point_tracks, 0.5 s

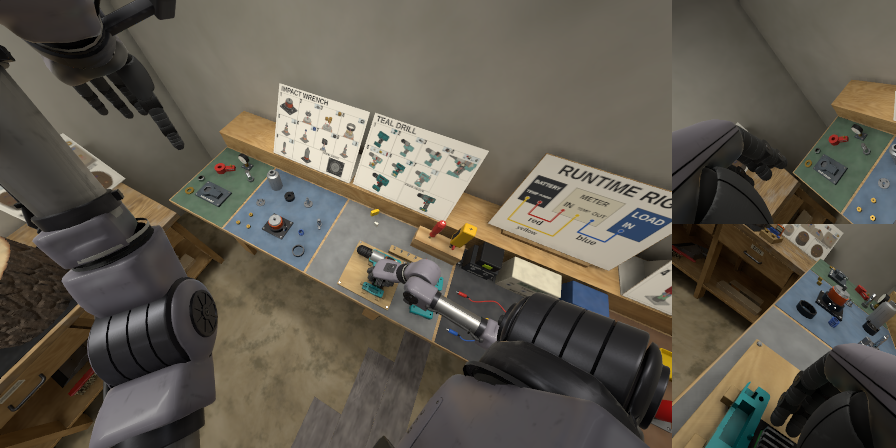R 162 217 848, -2 51 86, -89 -41 22, 28, tips 15 25 124, 22 68 125, 5 69 125, -11 40 66, -27 38 59. L -273 -159 348, 0 49 87, 67 65 -36, 96, tips 15 12 123, 26 -105 124, 5 -106 125, -16 -106 122, -40 -102 103. Base. Head -42 61. Camera 1725, 0 -49 -87
0: (384.2, 270.0, 0.745)
1: (383.7, 283.3, 0.843)
2: (371.9, 277.4, 0.854)
3: (0.015, 0.025, 0.124)
4: (0.022, 0.068, 0.125)
5: (0.005, 0.069, 0.125)
6: (-0.011, 0.040, 0.066)
7: (-0.027, 0.038, 0.059)
10: (84.0, 23.1, 0.244)
11: (174.9, 139.9, 0.327)
12: (145.7, 103.9, 0.369)
13: (0.015, 0.012, 0.123)
14: (0.026, -0.105, 0.124)
15: (0.005, -0.106, 0.125)
16: (-0.016, -0.106, 0.122)
17: (-0.040, -0.102, 0.103)
base: (0.000, 0.000, 0.000)
head: (-0.739, 1.061)

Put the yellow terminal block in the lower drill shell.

0: (386.3, 266.8, 0.715)
1: (385.5, 280.9, 0.813)
2: (373.3, 274.8, 0.824)
4: (0.023, 0.069, 0.125)
7: (-0.027, 0.037, 0.059)
10: (84.1, 23.1, 0.244)
11: (175.0, 139.9, 0.328)
12: (145.8, 103.9, 0.369)
